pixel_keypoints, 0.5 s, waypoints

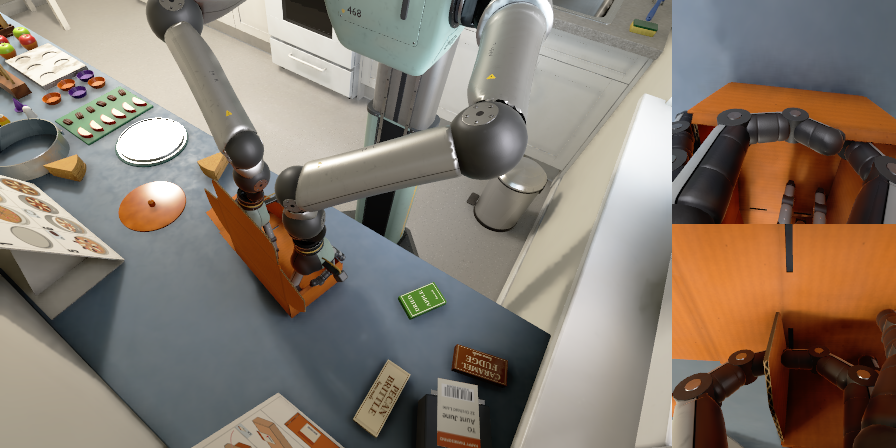R -227 37 932, -22 60 77, 68 66 -32, 0, tips 0 -11 128, 23 83 142, 0 5 129, -23 77 145. L -47 126 832, 4 59 81, -73 57 -37, 116, tips 0 51 144, 23 22 97, 0 -83 142, -23 -81 144. Base. Camera 1672, 3 -58 -81

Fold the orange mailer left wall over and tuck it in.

R417482514411518514415525515t500518487i500495503m500472477r500501500 L476540505459609503500555504t500497501i500498503m500499500r500511505 B500500500
